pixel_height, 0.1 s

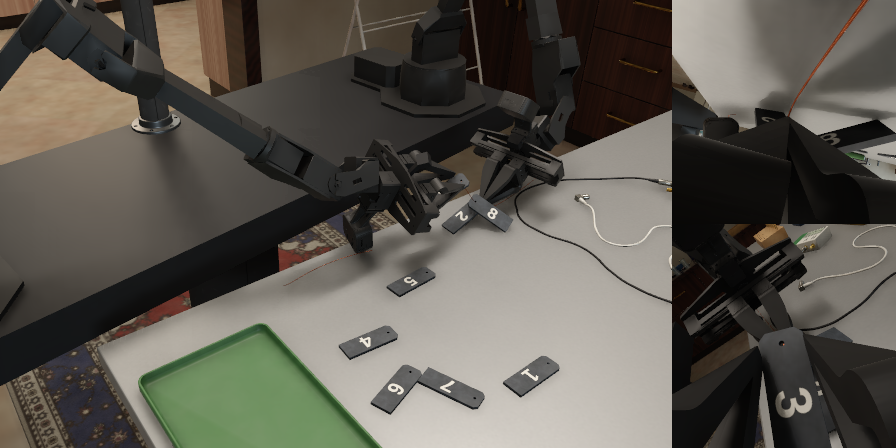R 163 451 801, 85 25 46, 40 27 -88, 24. L 224 509 850, -62 52 -59, 69 1 -72, 0. Camera 535, 0 54 84, 100 0 0

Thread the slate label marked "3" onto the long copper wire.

R451183083500500500490 L482200026500500500500
